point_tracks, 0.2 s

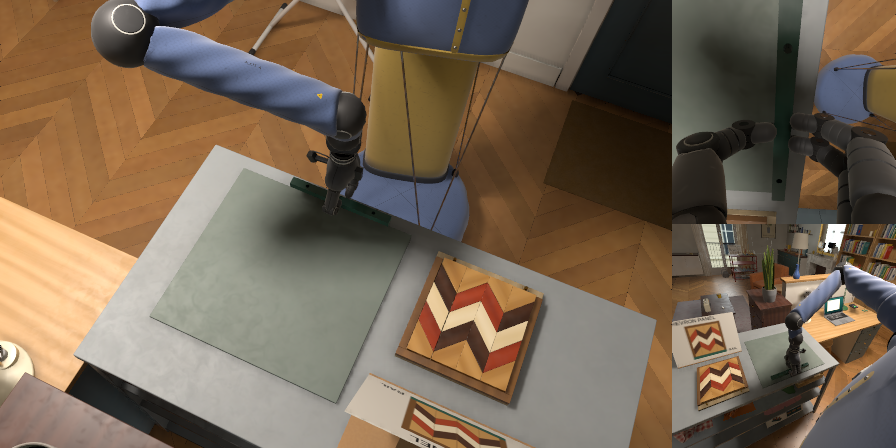R 11 -63 1572, -2 49 87, 42 -79 46, 14, tips 0 -20 159, 15 16 160, -15 16 160. Camera 1411, 2 -48 -88
0: (341.0, 170.4, 1.467)
1: (336.6, 203.0, 1.564)
2: (342.3, 192.5, 1.580)
3: (0.000, -0.020, 0.159)
4: (0.015, 0.016, 0.160)
5: (-0.015, 0.016, 0.160)

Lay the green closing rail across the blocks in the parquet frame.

0: (363.3, 178.7, 1.457)
1: (358.7, 208.8, 1.557)
2: (361.9, 202.5, 1.566)
3: (0.000, -0.015, 0.156)
4: (0.015, 0.012, 0.158)
5: (-0.015, 0.012, 0.158)
